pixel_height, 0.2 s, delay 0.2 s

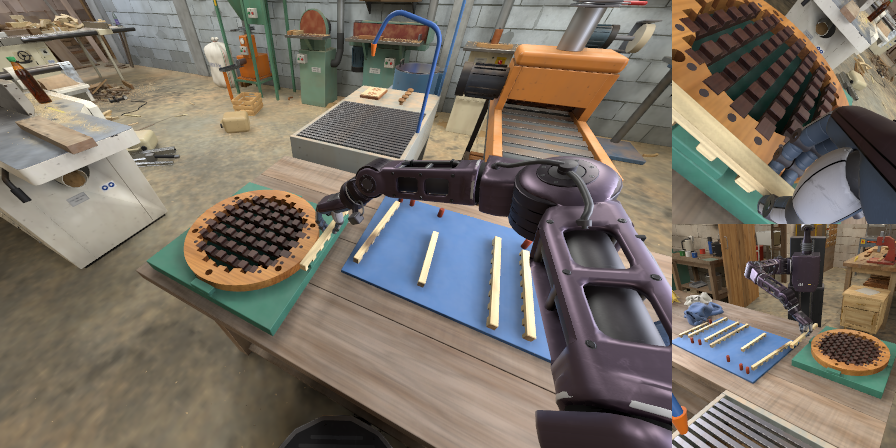R -17 432 424, -1 100 2, -90 -1 44, 12, tips 13 27 104, 20 51 105, 6 51 106, -9 36 47, -19 36 43. Base. Camera 535, 0 70 71, 100 0 0

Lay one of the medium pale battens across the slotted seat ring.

R290226103501499501488t501510497i499495498m499494498r500500500l500500500 B500500500
